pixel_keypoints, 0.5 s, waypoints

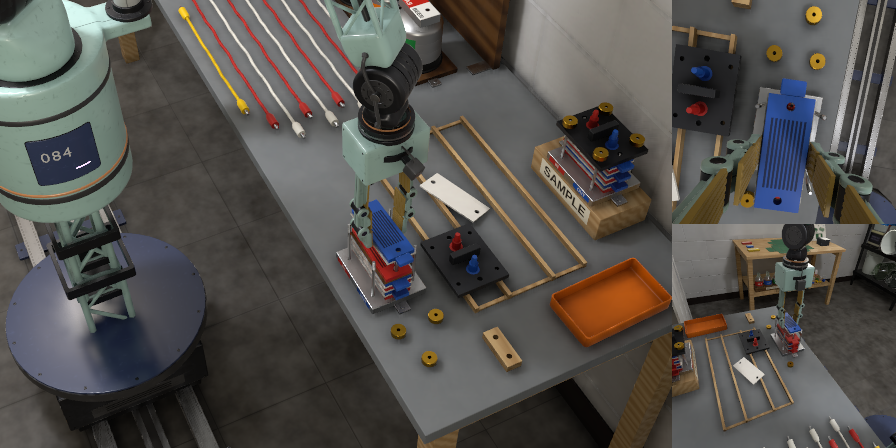R 82 3 1707, 1 66 75, -88 36 -30, 56. Base. Camera 1428, -1 -66 -75

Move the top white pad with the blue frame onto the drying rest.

R570356501578414505556448497 B500500500
